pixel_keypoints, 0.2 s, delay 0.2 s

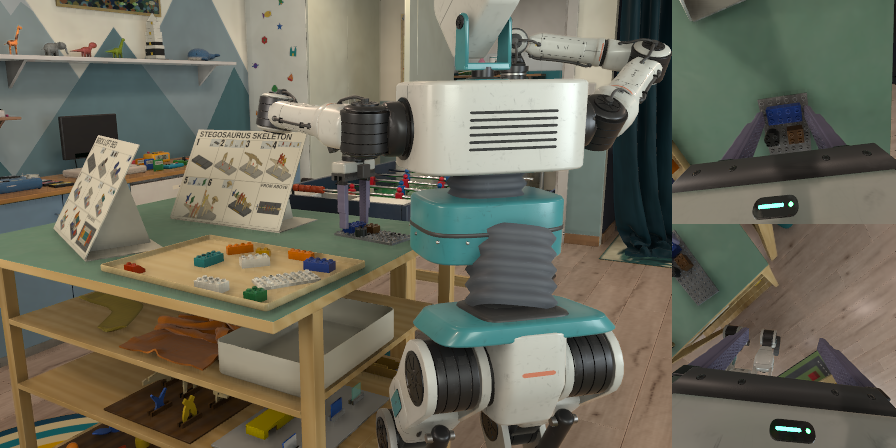R 438 -190 1576, 1 98 22, 98 -5 18, 128. L 49 -7 1698, 2 98 21, 65 -17 74, 74. Base. Camera 394, -2 -98 -22

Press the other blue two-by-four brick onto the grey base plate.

R674314500 L517413496 B500500500
